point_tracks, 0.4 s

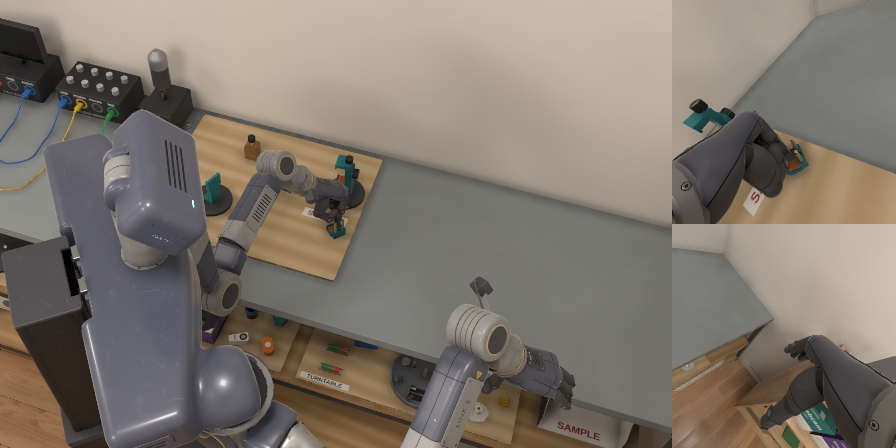R 305 266 1244, -3 62 78, 100 -2 5, 96, tips 15 -12 123, 21 106 124, 4 106 125, -13 107 122, -28 104 102. L 4 -4 1806, 13 77 62, -87 39 -31, 0, tips 20 -42 81, 18 -41 122, 6 -44 74, -10 -40 67, -22 -38 60. Base. Camera 2255, 3 -63 -78
0: (539.9, 350.1, 1.150)
1: (487.1, 387.3, 1.241)
2: (557.3, 385.3, 1.247)
3: (0.015, -0.012, 0.123)
4: (0.021, 0.106, 0.124)
5: (0.004, 0.106, 0.125)
6: (-0.013, 0.107, 0.122)
7: (-0.028, 0.104, 0.102)
10: (329.7, 180.4, 1.731)
11: (333.0, 223.1, 1.803)
12: (340.3, 219.7, 1.809)
13: (0.020, -0.042, 0.081)
14: (0.018, -0.041, 0.122)
15: (0.006, -0.044, 0.074)
16: (-0.010, -0.040, 0.067)
17: (-0.022, -0.038, 0.060)
base: (0.000, 0.000, 0.000)

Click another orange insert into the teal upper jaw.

0: (541.0, 348.6, 1.152)
1: (488.1, 386.0, 1.243)
2: (558.3, 384.0, 1.249)
10: (329.5, 181.6, 1.732)
11: (331.2, 224.7, 1.802)
12: (338.5, 221.6, 1.809)
13: (0.021, -0.044, 0.080)
14: (0.015, -0.055, 0.127)
15: (0.007, -0.044, 0.074)
16: (-0.010, -0.040, 0.066)
